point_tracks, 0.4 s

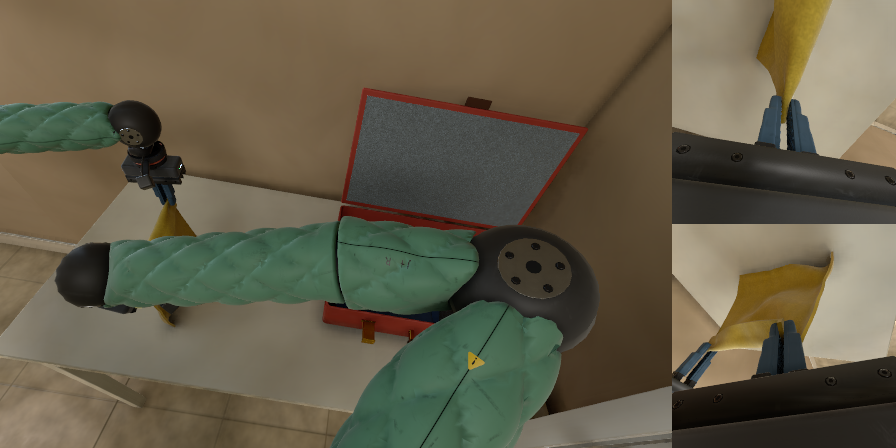R -371 109 607, -25 20 95, -28 92 -26, 3. L -415 -61 752, -12 64 76, -99 -3 -12, 8. Base. Camera 799, 12 -64 -76
0: (124.6, 275.8, 0.493)
1: (151.2, 272.1, 0.610)
2: (146.1, 283.3, 0.604)
10: (150.3, 159.6, 0.661)
11: (161.0, 198.1, 0.750)
12: (173.2, 198.6, 0.754)
base: (0.000, 0.000, 0.000)

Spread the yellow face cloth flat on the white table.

0: (80.1, 255.8, 0.465)
1: (118.2, 256.3, 0.582)
2: (112.8, 266.3, 0.576)
10: (125.7, 138.4, 0.634)
11: (140.5, 180.8, 0.724)
12: (151.6, 181.7, 0.727)
